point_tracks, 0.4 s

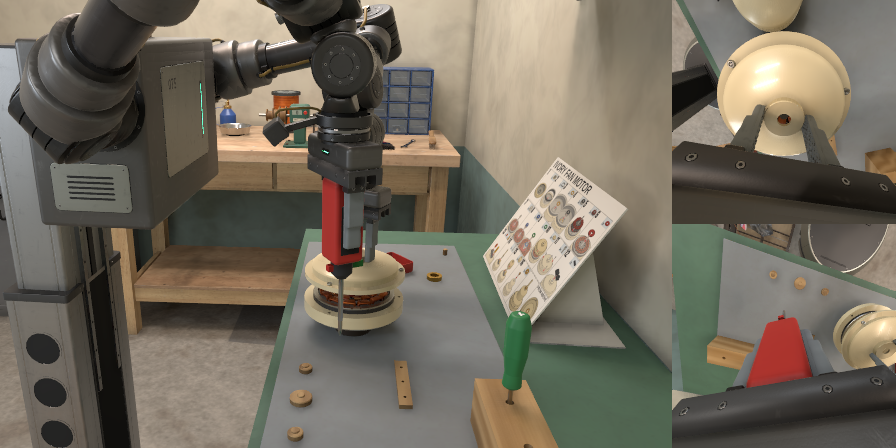R 8 11 739, -1 95 32, -47 -29 84, 42. L 35 48 1026, -2 95 32, 85 18 -50, 48. Base. Camera 539, 2 -95 -32
0: (342.6, 138.1, 0.701)
1: (352.8, 238.7, 0.713)
2: (329.8, 224.3, 0.765)
10: (356.3, 184.8, 0.988)
11: (371.1, 254.1, 1.009)
12: (338.2, 246.3, 1.043)
base: (0.000, 0.000, 0.000)

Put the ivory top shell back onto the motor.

0: (341.7, 137.2, 0.701)
1: (349.5, 236.3, 0.718)
2: (331.2, 224.8, 0.759)
10: (355.4, 201.2, 0.997)
11: (367.5, 268.9, 1.021)
12: (340.1, 262.0, 1.049)
